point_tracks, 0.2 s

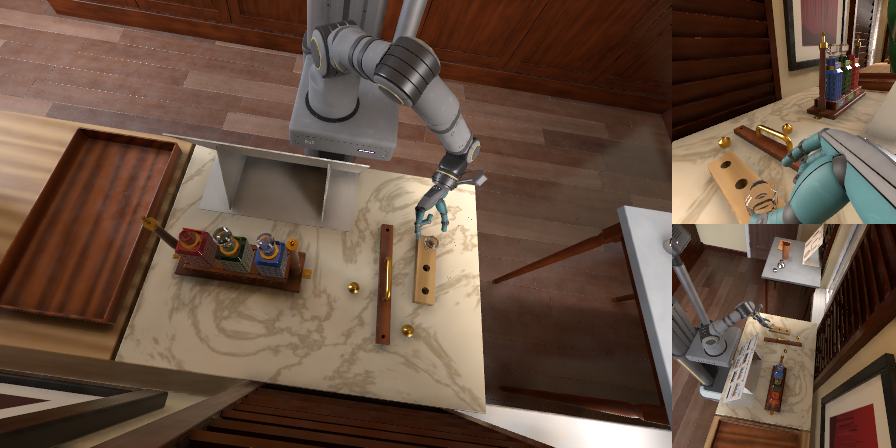R 242 18 798, 17 93 32, -96 23 -18, 39, tips 13 5 104, 13 75 105, 5 36 62. Base. Camera 802, 8 -39 -92
0: (427.0, 184.1, 0.760)
1: (440.7, 227.4, 0.804)
2: (419.9, 232.8, 0.793)
3: (0.013, 0.005, 0.104)
4: (0.013, 0.075, 0.105)
5: (0.005, 0.036, 0.062)
base: (0.000, 0.000, 0.000)

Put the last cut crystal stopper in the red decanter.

0: (426.8, 193.9, 0.773)
1: (439.0, 236.2, 0.817)
2: (420.6, 241.1, 0.807)
3: (0.013, 0.009, 0.104)
4: (0.013, 0.071, 0.105)
